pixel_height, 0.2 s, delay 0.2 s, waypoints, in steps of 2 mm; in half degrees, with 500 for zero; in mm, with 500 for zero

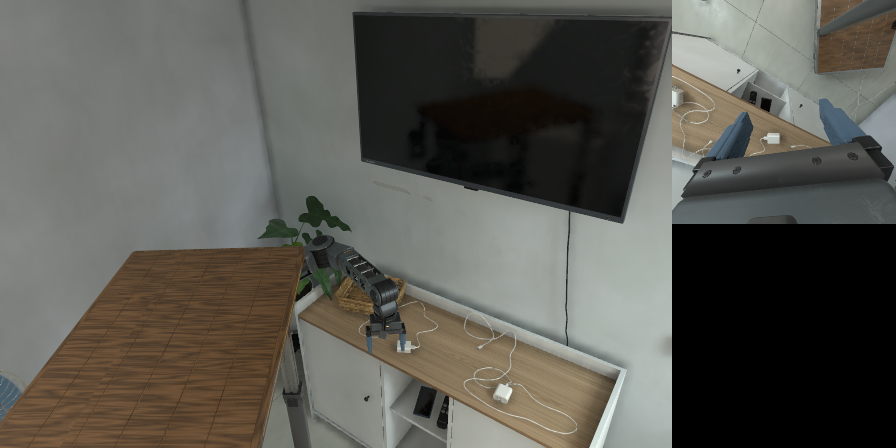R 71 1146 1159, 0 100 0, -100 0 -3, 94. Camera 1420, -4 50 86, 100 8 0

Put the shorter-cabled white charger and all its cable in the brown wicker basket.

R390339129500471500500
